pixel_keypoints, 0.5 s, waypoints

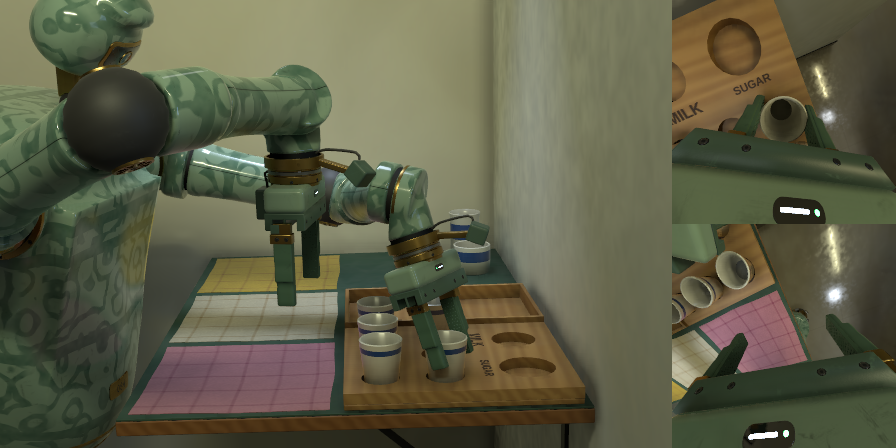R -43 68 1133, 4 98 21, -20 21 -96, 110. L 144 161 1196, 32 95 -1, -59 20 -78, 53. Base. Camera 467, -4 -98 -21

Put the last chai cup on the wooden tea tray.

R458435500475563500449607500 L583556500594707494630675505
